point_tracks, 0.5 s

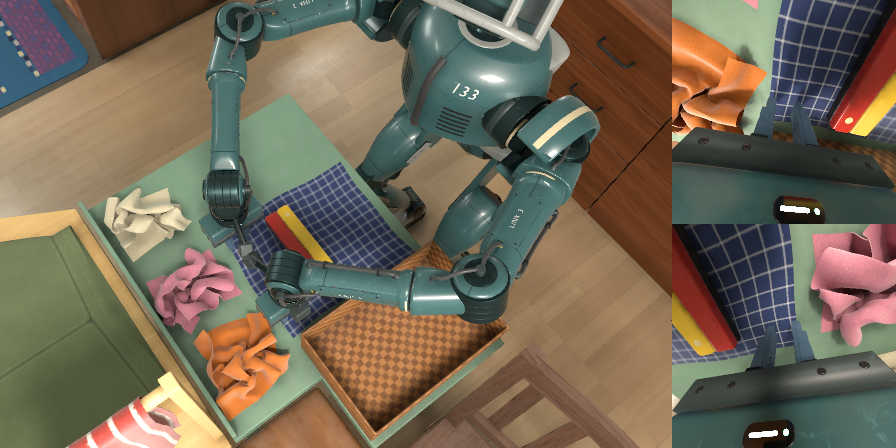R -195 30 1283, -4 42 91, -80 53 -28, 23. L -86 166 1227, -4 42 91, 79 -54 28, 23. Base. Camera 1212, 4 -42 -91
0: (229.5, 211.6, 1.174)
1: (245.3, 232.4, 1.289)
2: (227.0, 244.1, 1.277)
10: (287.4, 290.2, 1.118)
11: (298.4, 304.2, 1.233)
12: (280.1, 317.3, 1.221)
base: (0.000, 0.000, 0.000)

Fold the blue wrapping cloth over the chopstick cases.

0: (229.5, 212.9, 1.178)
1: (245.1, 233.7, 1.293)
2: (226.9, 245.3, 1.281)
10: (287.0, 291.2, 1.122)
11: (297.9, 305.0, 1.237)
12: (279.6, 318.1, 1.225)
